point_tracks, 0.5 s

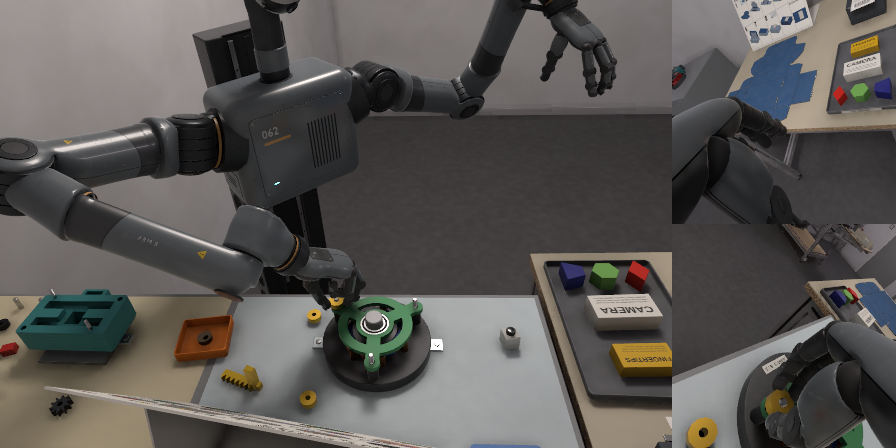R -2 131 825, 13 81 58, 93 -29 20, 19, tips 15 30 123, 25 65 124, 6 65 124, -13 42 57. L 480 -291 957, 12 80 58, -53 -45 72, 96, tips 17 13 122, 29 -106 123, 6 -107 125, -18 -107 121. Base. Camera 663, -12 -80 -58
0: (324.4, 244.2, 0.756)
1: (323.7, 301.0, 0.821)
2: (344.3, 293.8, 0.829)
3: (0.015, 0.030, 0.123)
4: (0.025, 0.065, 0.124)
5: (0.006, 0.065, 0.124)
6: (-0.013, 0.042, 0.057)
10: (580.3, 18.7, 0.887)
11: (545.0, 74.6, 0.999)
12: (595.6, 87.5, 0.916)
13: (0.017, 0.013, 0.122)
14: (0.029, -0.106, 0.123)
15: (0.006, -0.107, 0.125)
16: (-0.018, -0.107, 0.121)
base: (0.000, 0.000, 0.000)

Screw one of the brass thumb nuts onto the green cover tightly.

0: (324.5, 244.0, 0.753)
1: (321.9, 303.6, 0.814)
2: (346.4, 290.9, 0.831)
3: (0.014, 0.022, 0.123)
4: (0.026, 0.072, 0.124)
5: (0.006, 0.072, 0.124)
6: (-0.013, 0.041, 0.059)
10: (580.3, 18.8, 0.887)
11: (545.0, 74.6, 0.999)
12: (595.6, 87.5, 0.916)
